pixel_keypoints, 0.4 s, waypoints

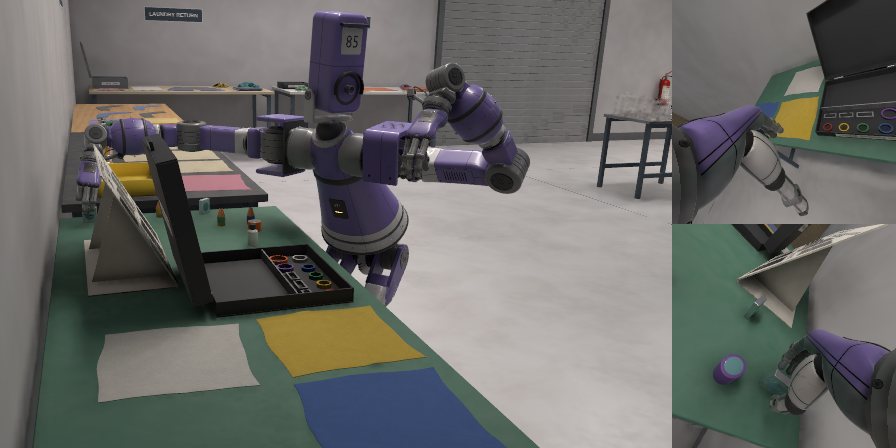R -735 -46 1978, -20 95 22, 23 27 -93, 41, tips 15 19 124, 24 75 125, 6 75 125, -10 40 66. L 181 -122 1497, -3 96 27, 49 -22 85, 96, tips 15 12 123, 21 -106 124, 4 -106 125, -13 -107 122. Base. Camera 556, 3 -96 -27

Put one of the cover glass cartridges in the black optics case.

R259418500256474498253480503t500505500i500496500m500494500r500500499 B500500500
